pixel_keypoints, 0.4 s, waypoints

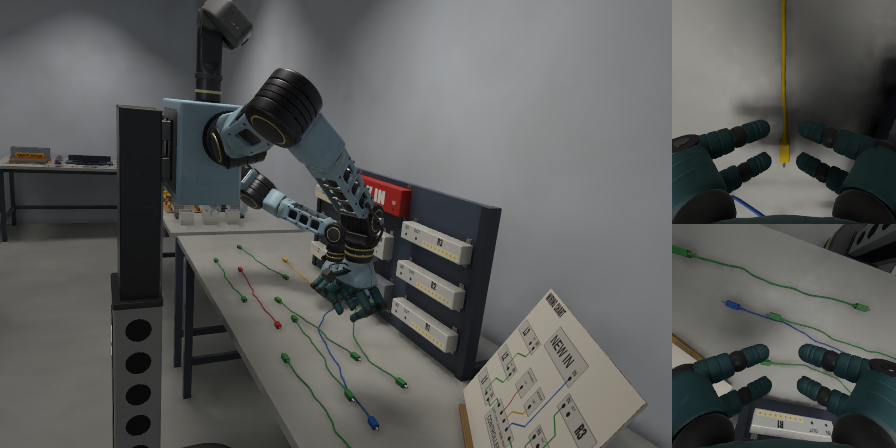R 35 200 1008, -8 97 25, -68 -24 70, 24, tips 19 -20 109, 19 20 109, -19 20 109, -19 -20 109. L -12 242 1514, -9 98 20, 90 -1 44, 24, tips 19 20 109, 19 -20 109, -19 -20 109, -19 20 109. Base. Camera 589, 9 -97 -22

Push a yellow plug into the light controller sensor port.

R521560500524647498507633502t500500500i500501500m500500500r500500500 L497568503502622504487624502t500500500i500500500m500500500r500500500 B500500500
